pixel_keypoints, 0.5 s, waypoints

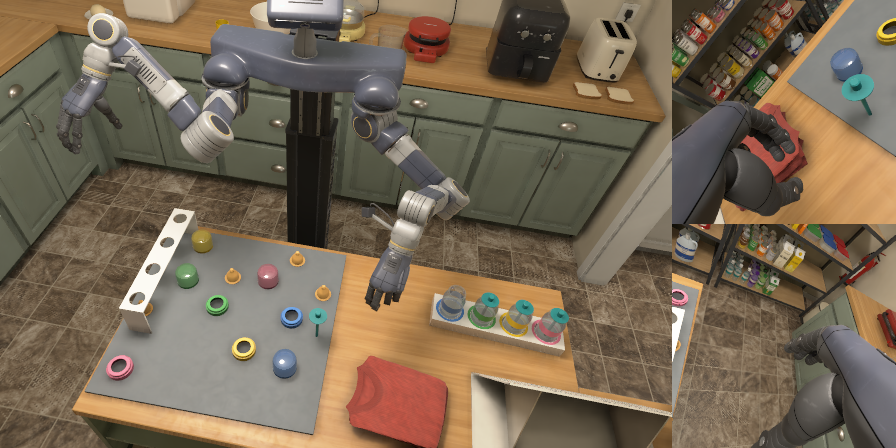R -558 -205 1109, -6 68 73, -57 58 -59, 96, tips 15 -12 123, 21 106 124, 4 106 125, -13 107 122, -28 104 102. L 100 173 1136, -6 68 73, 46 -63 63, 25, tips 15 -27 124, 23 -67 125, 7 -67 126, -10 -40 66, -21 -39 59. Base. Camera 1113, 7 -68 -73

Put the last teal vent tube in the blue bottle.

R245300500282351500240386500 L483574497487608499476632495t500500500i500500500m500500500r500500500l500500499 B500500500
